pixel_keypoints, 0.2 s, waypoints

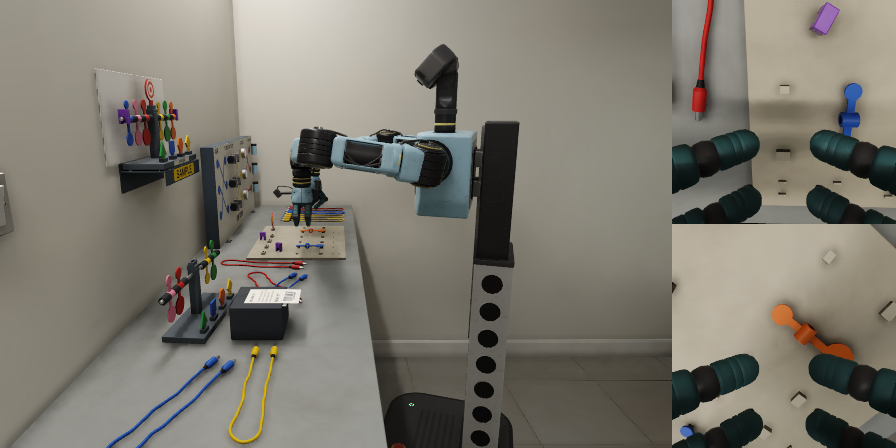R -104 -51 1754, -11 97 22, 77 -6 63, 25, tips 19 -20 109, 19 20 109, -19 20 109, -19 -20 109. L -107 10 1502, 0 97 24, -1 -24 97, 25, tips 19 21 109, 19 -20 109, -19 -20 109, -19 21 109. Base. Camera 470, 0 -97 -24

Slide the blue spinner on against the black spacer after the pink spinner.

R475431499466479497477478501t500500500i500500500m500500500r500500500 L465449499467502496466506502t500500500i500500500m500500500r500500500 B502486493
